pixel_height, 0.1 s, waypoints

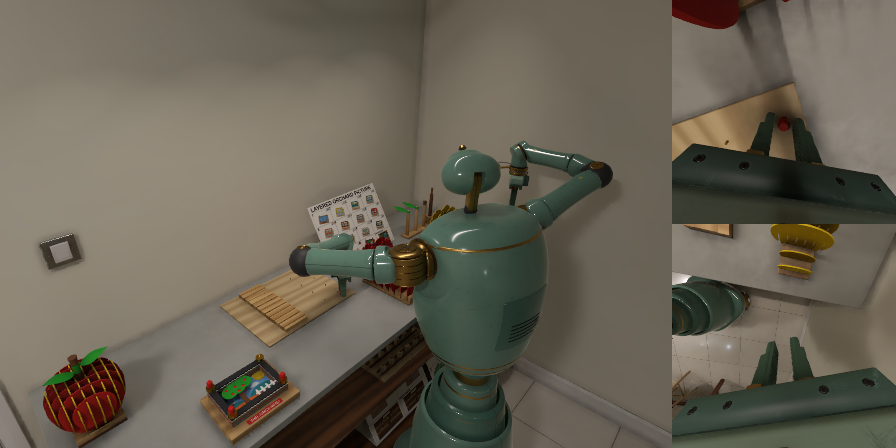R 713 663 1545, 0 100 0, 37 0 93, 18. L 3 930 1314, 1 100 -1, 22 -1 -98, 26. Base. Camera 952, -1 44 90, 100 2 0

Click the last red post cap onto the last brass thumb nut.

R511201289499501501500 L341290022500500500474 B500500500
